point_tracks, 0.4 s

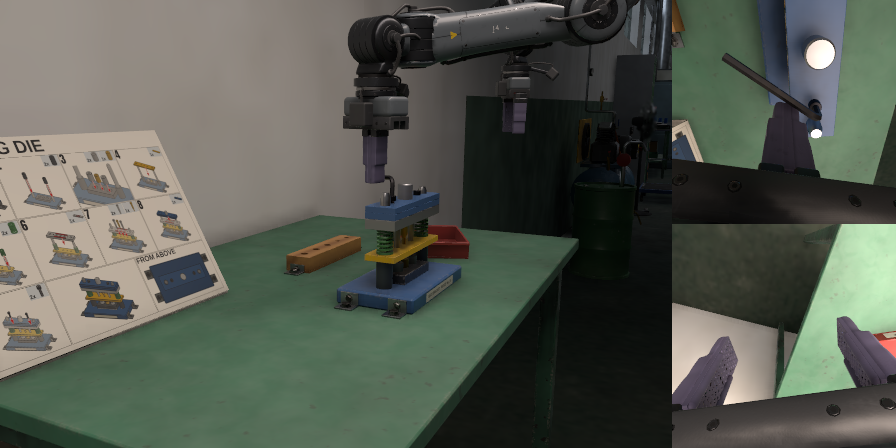R 444 -240 1639, 0 98 18, -3 18 -98, 94. L 62 -78 1044, 0 98 18, 74 12 -66, 0. Base. Camera 1160, 0 -98 -18
0: (514.8, 77.9, 1.618)
1: (507.0, 126.2, 1.695)
2: (517.9, 127.8, 1.583)
10: (374.8, 97.7, 1.023)
11: (378.8, 174.8, 1.037)
12: (369.0, 173.9, 1.051)
base: (0.000, 0.000, 0.000)

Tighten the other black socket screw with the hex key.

0: (515.0, 77.9, 1.618)
1: (507.2, 126.2, 1.696)
2: (518.2, 127.8, 1.584)
10: (408.0, 98.5, 1.024)
11: (411.9, 175.4, 1.040)
12: (400.7, 174.7, 1.051)
